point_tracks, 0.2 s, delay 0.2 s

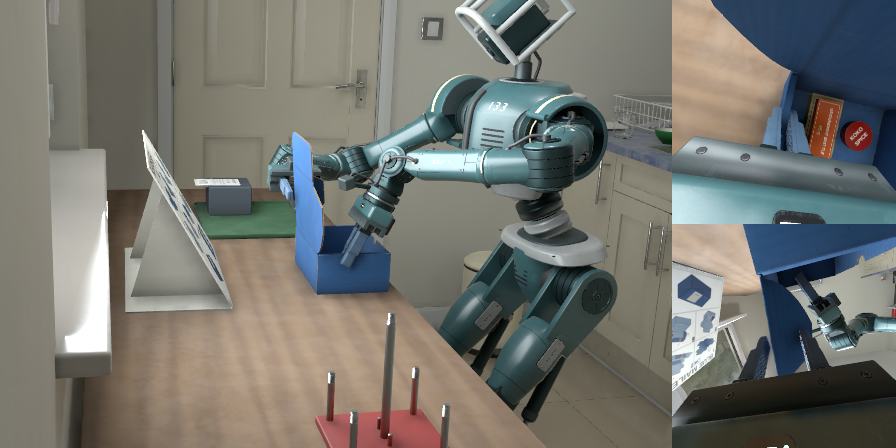R -71 -63 1939, 21 39 -89, 97 0 23, 43. L 20 68 1796, -48 87 11, -23 -24 94, 9. Base. Camera 1376, 4 -97 -25
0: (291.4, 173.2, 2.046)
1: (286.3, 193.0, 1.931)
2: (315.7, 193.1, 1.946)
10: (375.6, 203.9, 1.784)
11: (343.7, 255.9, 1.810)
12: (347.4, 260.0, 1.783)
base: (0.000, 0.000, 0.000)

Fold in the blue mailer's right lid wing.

0: (290.9, 173.9, 2.039)
1: (291.0, 193.8, 1.928)
2: (309.4, 193.9, 1.936)
10: (375.7, 205.5, 1.784)
11: (344.5, 258.0, 1.807)
12: (347.0, 260.9, 1.788)
